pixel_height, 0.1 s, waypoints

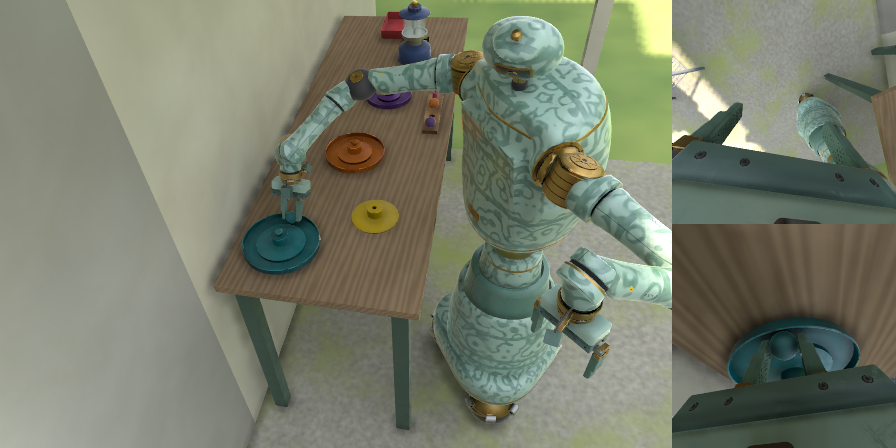R -257 1216 1247, -10 94 -31, 95 0 -31, 37. L 328 927 556, 0 100 0, -56 0 83, 110. Base. Camera 1246, -7 71 70, 100 10 0

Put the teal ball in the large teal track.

R291215030500500500510 L562347319 B500500500
